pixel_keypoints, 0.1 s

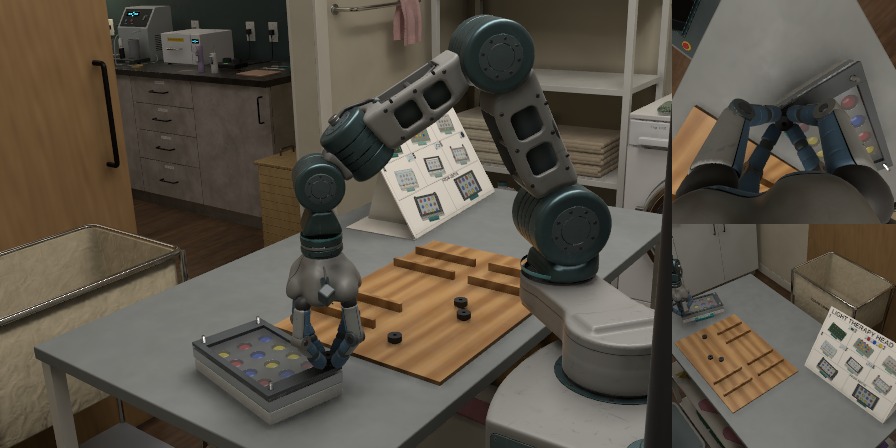R -12 190 1198, 5 95 32, -75 -18 64, 18, tips 0 -18 157, 19 0 157, 0 19 157, -18 0 157. Base. Camera 634, -5 -95 -32

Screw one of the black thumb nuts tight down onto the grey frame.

R487578500494695501489685498t500510496i486500493m499485493r516500492 B500500500
